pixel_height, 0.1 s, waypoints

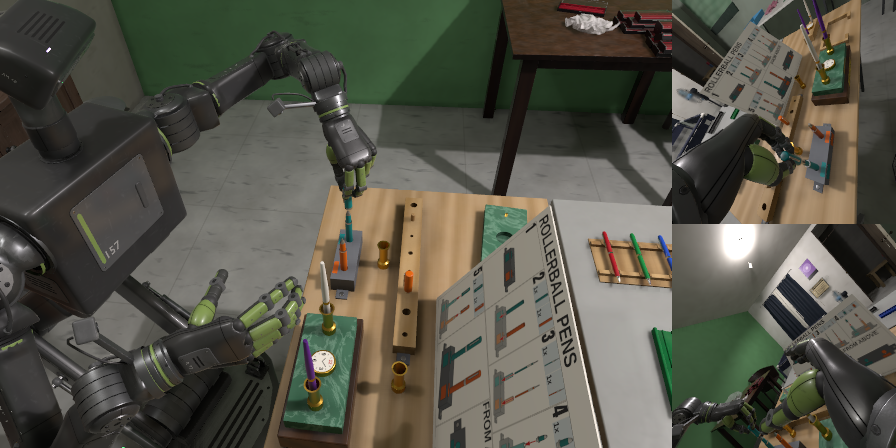R -134 512 424, 41 0 91, 89 -24 -40, 96, tips 15 -12 123, 21 106 124, 4 106 125, -13 107 122, -28 104 102. L -11 626 744, 0 100 0, -52 0 85, 7, tips 16 -35 124, 24 -57 125, 6 -58 125, -10 -42 56, -22 -41 52. Camera 801, -3 69 72, 100 5 0

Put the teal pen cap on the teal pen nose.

R254281289 L345190173500505500493t500490497i499506498m500505498r500500500l501500500
